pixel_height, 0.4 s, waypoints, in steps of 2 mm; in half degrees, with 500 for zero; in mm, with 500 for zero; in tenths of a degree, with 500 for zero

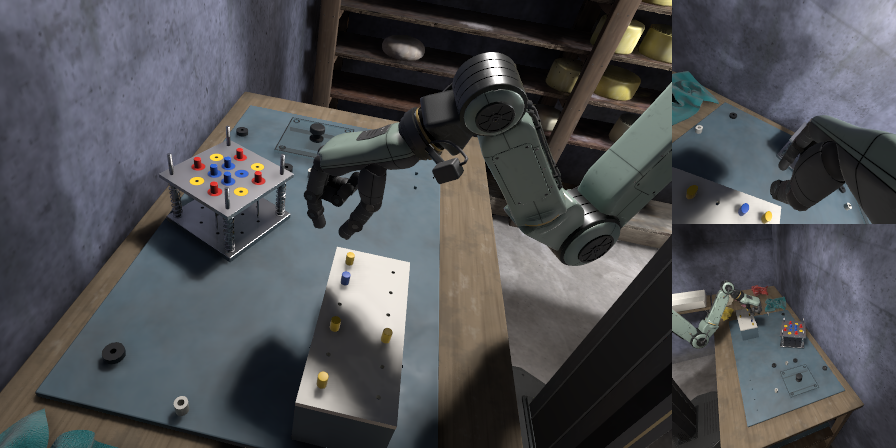R 47 413 477, -11 99 -6, -93 -8 35, 8, tips 19 37 149, 21 75 150, 8 53 89, -13 49 79. Base. Camera 1493, 8 66 75, 99 -12 0

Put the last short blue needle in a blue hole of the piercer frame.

R349246532509491496501t500499500i500500500m500500500r500500500 B500500500
